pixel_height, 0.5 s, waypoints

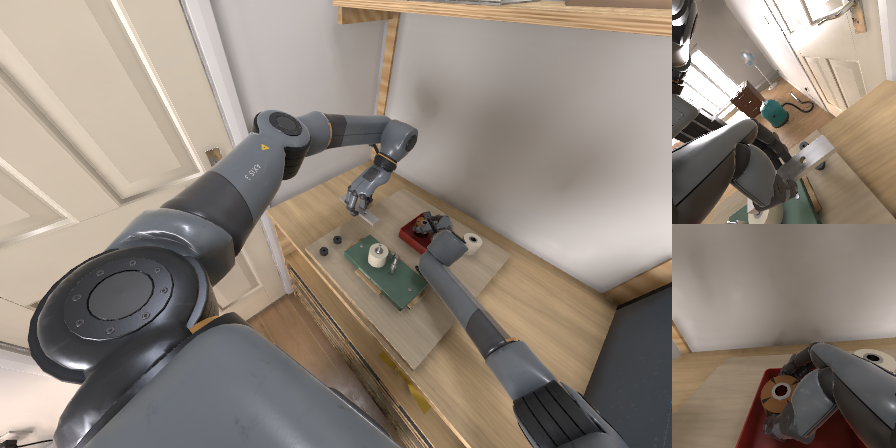R 309 578 528, -32 70 64, 88 -3 48, 48, tips 18 11 124, 26 74 125, 6 77 125, -14 43 57. L 69 464 499, -3 100 -3, 77 4 63, 22, tips 16 -27 123, 25 -66 125, 6 -66 125, -14 -43 56. Base. Camera 639, 0 73 68, 100 0 0

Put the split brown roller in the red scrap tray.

R423224061500500500508t500495500i500504500m500505500r500500500 L358206175500500500486t503476492i499513496m500512496r500500500 B500500500
